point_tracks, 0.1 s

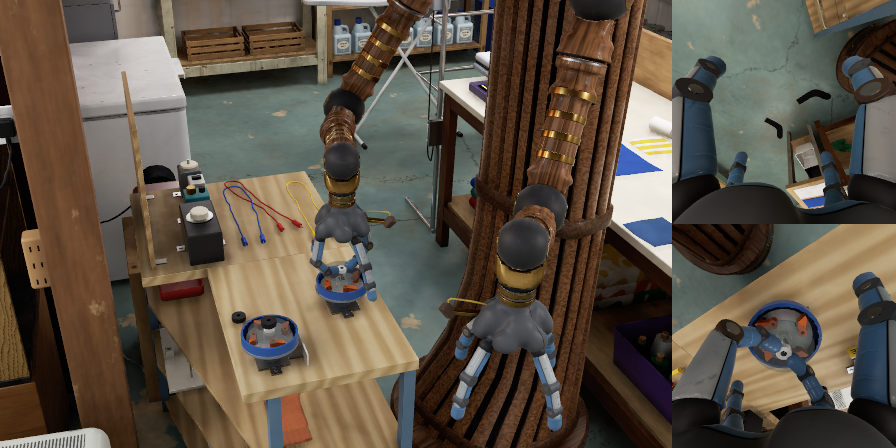R 15 110 1844, 1 87 49, -84 27 -47, 17, tips 0 -18 163, 121 0 175, 0 19 162, -121 0 175. L 293 276 1367, 1 87 49, -58 -40 71, 195, tips 0 110 179, 110 0 179, 0 -110 179, -110 0 179. Base. Camera 1089, -1 -87 -49
0: (341.1, 225.2, 1.786)
1: (348.0, 267.7, 1.853)
2: (334.5, 272.5, 1.836)
3: (0.000, -0.018, 0.163)
4: (0.121, 0.000, 0.175)
5: (0.000, 0.019, 0.162)
6: (-0.121, 0.000, 0.175)
10: (511.5, 327.0, 1.308)
11: (461.4, 351.0, 1.444)
12: (552.6, 418.9, 1.290)
13: (0.000, 0.110, 0.179)
14: (0.110, 0.000, 0.179)
15: (0.000, -0.110, 0.179)
16: (-0.110, 0.000, 0.179)
base: (0.000, 0.000, 0.000)

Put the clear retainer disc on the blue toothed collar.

0: (341.4, 226.9, 1.788)
1: (345.5, 270.3, 1.852)
2: (337.5, 273.1, 1.841)
3: (0.000, -0.015, 0.161)
4: (0.121, 0.000, 0.174)
5: (0.000, 0.015, 0.160)
10: (511.6, 327.0, 1.308)
11: (461.5, 351.1, 1.444)
12: (552.7, 418.9, 1.290)
